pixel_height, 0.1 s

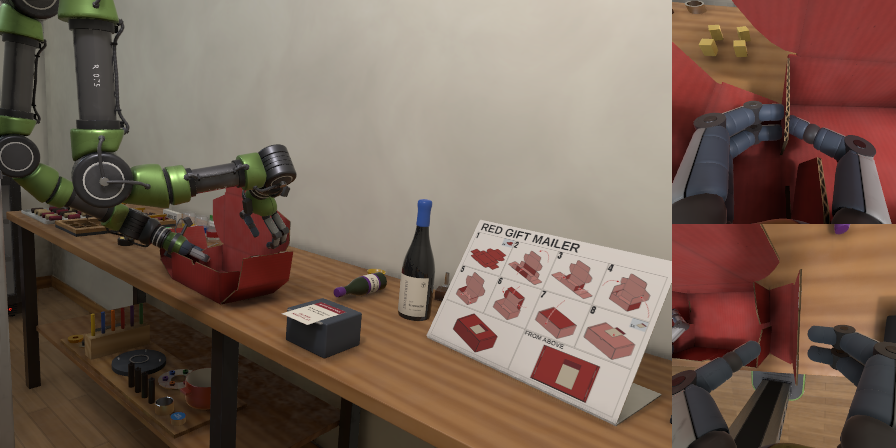R -156 292 1250, 9 93 36, 75 17 -63, 46, tips 0 -32 130, 12 31 131, -12 31 131. L -355 420 1513, 67 49 56, 64 -1 -77, 0, tips 0 8 129, 12 -7 131, -12 -7 129. Base. Camera 463, 1 19 98, 100 -7 0

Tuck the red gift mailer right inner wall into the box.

R286245166517498494499t500500500i500500500m500500500 L208259040502499499500t500489493i500511491m500509495 B500500500
